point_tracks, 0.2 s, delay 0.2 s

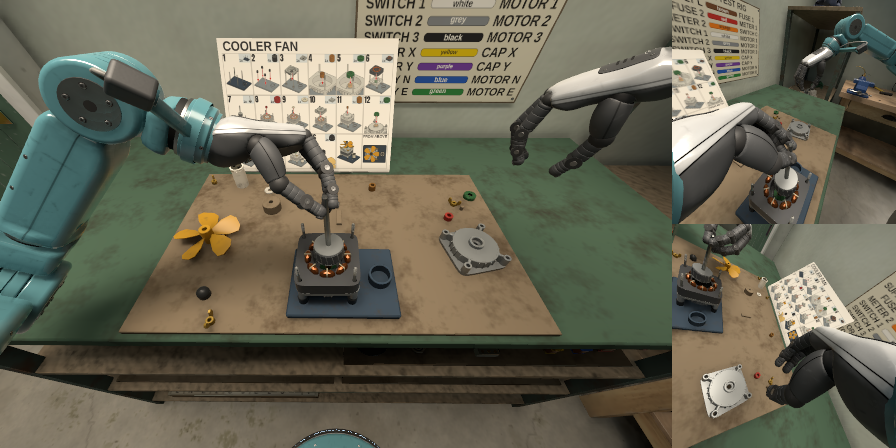R 287 -90 344, 0 67 74, -71 -53 47, 30, tips 15 24 124, 24 69 126, 6 69 125. L -16 -24 295, 58 80 17, -65 58 -50, 0, tips 15 -38 124, 24 -54 125, 6 -54 125. Base. Head 0 48. Camera 399, 0 -67 -74
0: (610.8, 59.8, 0.255)
1: (559.2, 166.6, 0.333)
2: (520.1, 152.2, 0.356)
3: (0.015, 0.024, 0.124)
4: (0.024, 0.069, 0.126)
5: (0.006, 0.069, 0.125)
10: (258.7, 116.8, 0.275)
11: (316.0, 207.8, 0.290)
12: (327.3, 198.8, 0.300)
13: (0.015, -0.038, 0.124)
14: (0.024, -0.054, 0.125)
15: (0.006, -0.054, 0.125)
base: (0.000, 0.000, 0.000)
head: (0.000, 0.838)

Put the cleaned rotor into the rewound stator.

0: (610.9, 59.8, 0.255)
1: (559.4, 166.7, 0.332)
2: (520.1, 152.2, 0.356)
10: (257.5, 121.1, 0.283)
11: (313.5, 209.5, 0.298)
12: (324.5, 200.8, 0.308)
13: (0.017, -0.053, 0.118)
14: (0.022, -0.047, 0.122)
15: (0.006, -0.048, 0.122)
